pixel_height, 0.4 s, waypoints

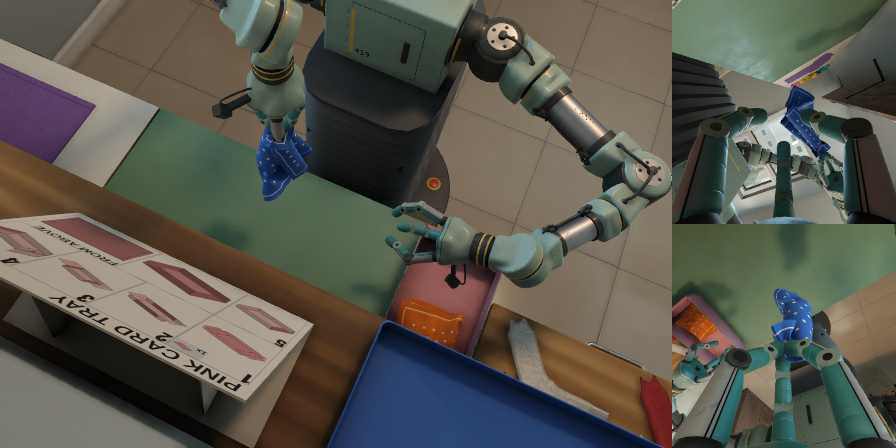R -70 811 516, 0 100 -1, -5 1 100, 0, tips 0 -8 147, 8 4 147, -6 2 147. L 151 1003 419, -85 34 40, -42 0 -91, 44, tips 0 30 147, 26 -15 147, -26 -15 146. Base. Camera 1191, 3 92 39, 100 -3 0

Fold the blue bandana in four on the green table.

R280123387501500500534t500527482i468482473m530484473 L398227187500500500501t500500500i500500500m500500500 B500500500
